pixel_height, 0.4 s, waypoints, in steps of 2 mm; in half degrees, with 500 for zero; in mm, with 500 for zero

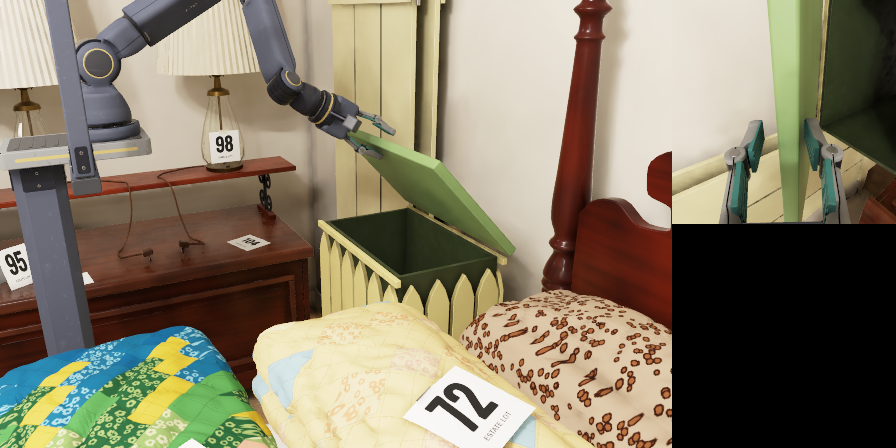R 83 255 1199, 78 52 34, -48 85 -21, 41. Camera 1218, -1 33 94, 100 2 0

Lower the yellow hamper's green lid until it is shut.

R357181444512500474499
